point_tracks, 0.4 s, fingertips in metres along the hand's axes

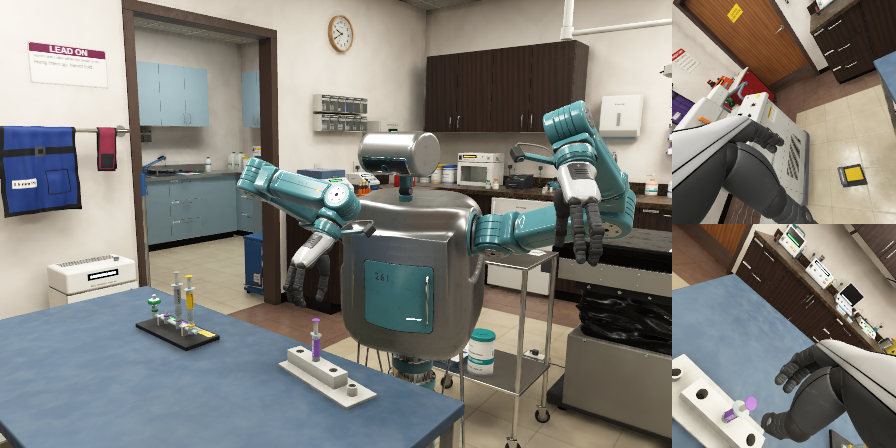R -56 157 1082, -1 99 17, -75 11 -65, 37, tips 15 21 124, 24 73 125, 6 73 126. L 377 38 817, -1 99 17, 10 -17 98, 96, tips 15 12 123, 21 -106 124, 4 -106 125. Base. Camera 508, 0 -99 -17
0: (308.8, 241.7, 1.061)
1: (319.2, 294.4, 1.101)
2: (298.0, 299.9, 1.063)
3 thumb: (0.015, 0.021, 0.124)
4 index: (0.024, 0.073, 0.125)
5 middle: (0.006, 0.073, 0.126)
10: (577.1, 171.6, 0.796)
11: (558.6, 239.4, 0.874)
12: (584.3, 255.2, 0.760)
13 thumb: (0.015, 0.012, 0.123)
14 index: (0.021, -0.106, 0.124)
15 middle: (0.004, -0.106, 0.125)
base: (0.000, 0.000, 0.000)

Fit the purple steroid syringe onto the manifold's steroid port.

0: (314.9, 247.8, 1.056)
1: (325.3, 300.5, 1.095)
2: (304.7, 306.5, 1.057)
3 thumb: (0.014, 0.021, 0.124)
10: (576.9, 171.2, 0.796)
11: (558.3, 239.1, 0.873)
12: (584.0, 254.8, 0.760)
